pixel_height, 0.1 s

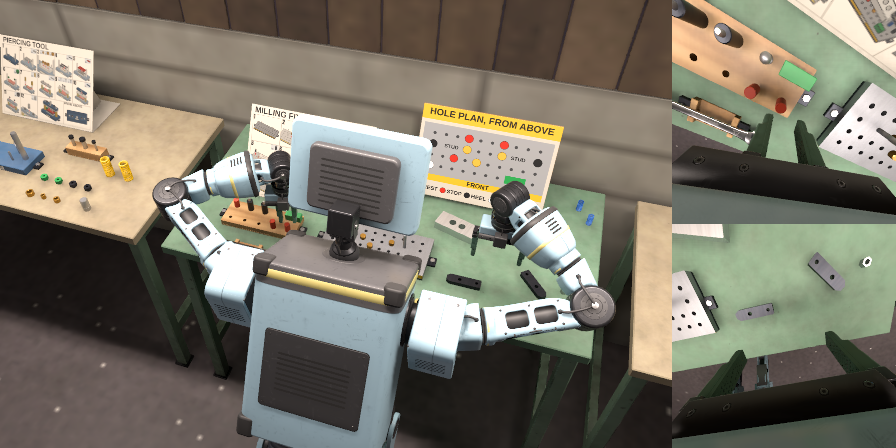R 380 1284 1074, -1 100 -1, 95 0 -31, 110. L -196 1379 1320, 0 100 0, 100 0 -7, 31. Base. Camera 1468, -3 73 68, 100 4 0

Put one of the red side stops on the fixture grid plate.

R496255184 L285216082500500500500 B500500500
